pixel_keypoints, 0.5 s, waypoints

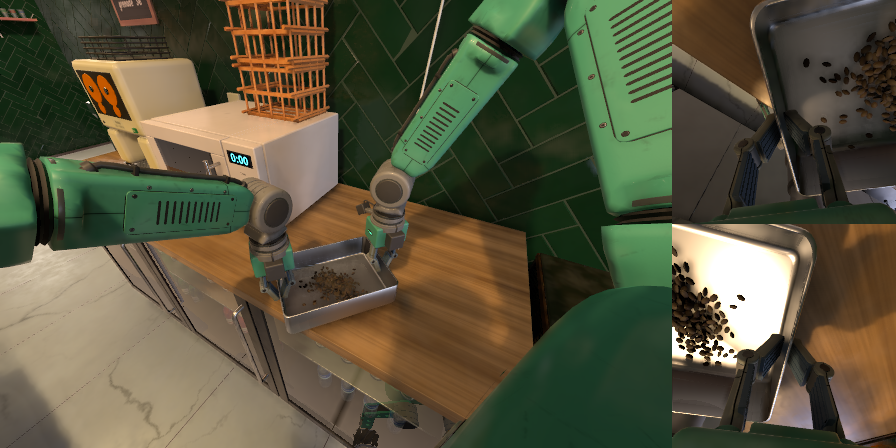R 105 97 584, 0 80 60, 94 -20 27, 4. L -118 144 519, 0 81 59, 94 -19 27, 4. Base. Head -36 36. Camera 1428, 0 -81 -59

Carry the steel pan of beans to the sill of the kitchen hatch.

R530484405522554417529551416 L399532365420601384411606384 B500500500
